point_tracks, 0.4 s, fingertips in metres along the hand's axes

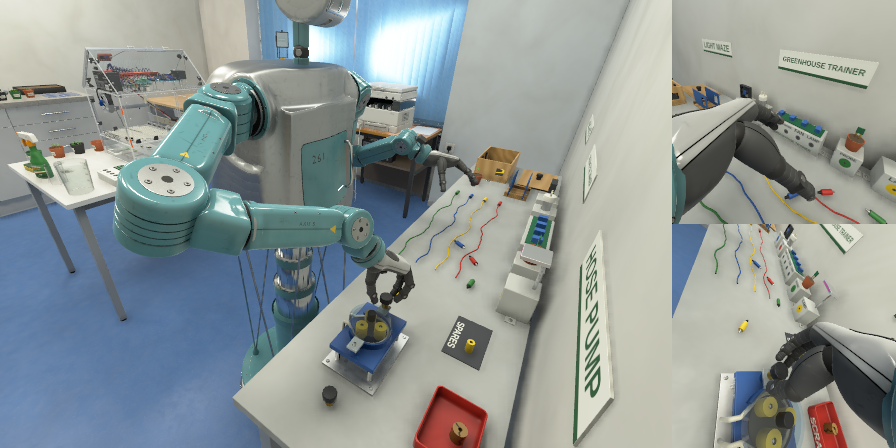R 106 154 677, -4 87 49, 95 -11 29, 33, tips 15 23 124, 24 71 125, 6 70 125. L 388 -124 1003, 31 91 -29, -94 23 -26, 96, tips 15 12 123, 21 -106 124, 4 -106 125. Base. Camera 575, 4 -87 -49
0: (391.8, 248.4, 0.619)
1: (373.2, 297.5, 0.669)
2: (395.4, 293.0, 0.685)
3 thumb: (0.015, 0.023, 0.124)
4 index: (0.024, 0.071, 0.125)
5 middle: (0.006, 0.070, 0.125)
10: (442.3, 151.8, 1.038)
11: (442.2, 187.4, 0.987)
12: (472.9, 180.0, 1.018)
13 thumb: (0.015, 0.012, 0.123)
14 index: (0.021, -0.106, 0.124)
15 middle: (0.004, -0.106, 0.125)
base: (0.000, 0.000, 0.000)

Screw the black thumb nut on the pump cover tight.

0: (393.0, 249.2, 0.616)
1: (378.7, 302.3, 0.657)
2: (392.4, 289.8, 0.693)
3 thumb: (0.015, 0.022, 0.124)
5 middle: (0.006, 0.071, 0.125)
10: (442.4, 151.7, 1.037)
11: (442.3, 187.3, 0.987)
12: (473.0, 179.9, 1.018)
